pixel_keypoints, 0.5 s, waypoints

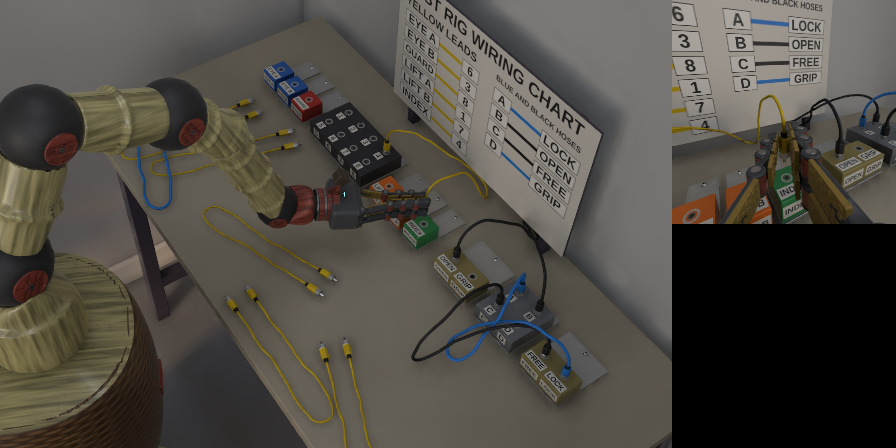R 160 -42 1830, 98 -3 19, 14 76 -63, 13. Base. Camera 1502, 1 -63 -78

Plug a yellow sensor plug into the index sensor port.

R521476507579469505581481509 B501500500
